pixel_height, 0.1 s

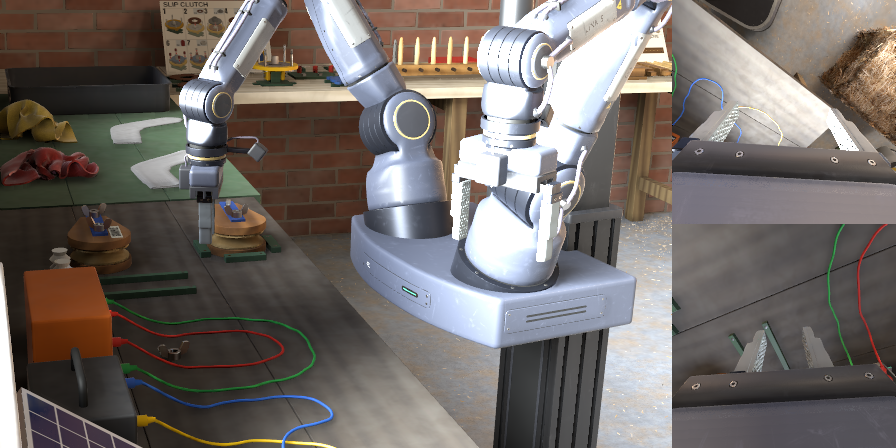R -201 569 1812, 0 100 0, 3 0 -100, 44. L 215 409 1307, 0 100 0, 76 0 -65, 110. Base. Camera 695, 1 29 96, 100 -3 0

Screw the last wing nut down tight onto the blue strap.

R197243126500487500500 L500238286500500500500 B500500500
